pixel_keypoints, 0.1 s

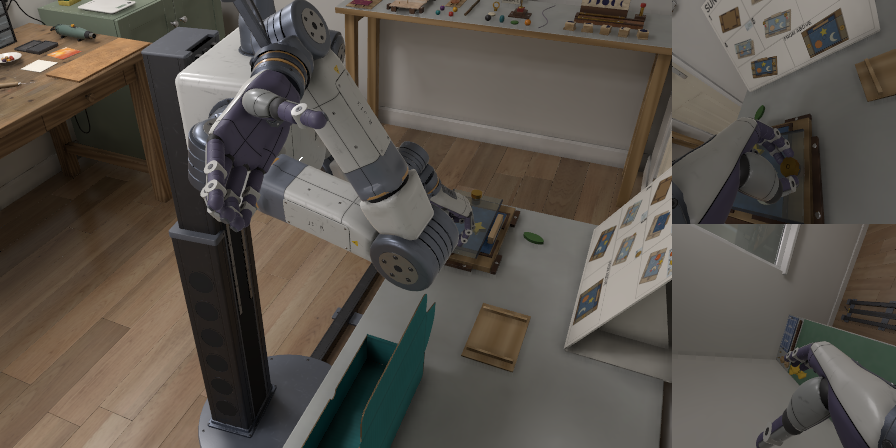R -63 -56 579, 39 50 -78, -76 65 4, 96, tips 15 -12 123, 21 106 124, 4 106 125, -13 107 122, -28 104 102. L 262 34 1440, 3 81 59, -100 4 -1, 22, tips 15 -27 125, 24 -64 125, 6 -64 126, -10 -40 66, -21 -39 59. Base. Camera 940, -3 -81 -59

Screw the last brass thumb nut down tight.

R396336500 L618455500608521501620521499t501492498i499502499m500504499r500500500l500500499 B500500500
